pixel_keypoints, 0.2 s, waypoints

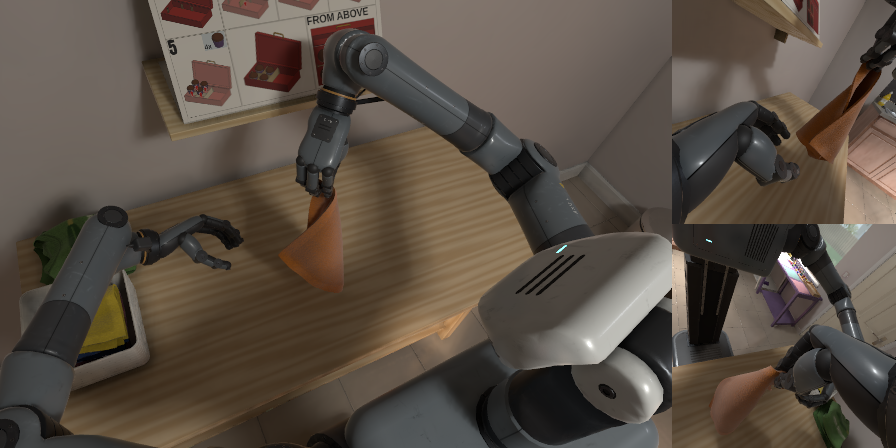R -18 -64 780, -8 58 81, -39 73 -56, 0, tips 15 38 125, 24 51 125, 6 52 126, -13 47 121. L -210 54 878, 78 50 38, -22 79 -58, 40, tips 17 -19 124, 26 -75 125, 6 -75 125, -15 -75 121. Base. Camera 1757, 10 -58 -81

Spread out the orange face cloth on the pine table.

R496369500492436503489452498t507541478i498476489m500486492r500500500 L343502521396557519404524515t500500500i500500500m500500500r500501500 B500500500
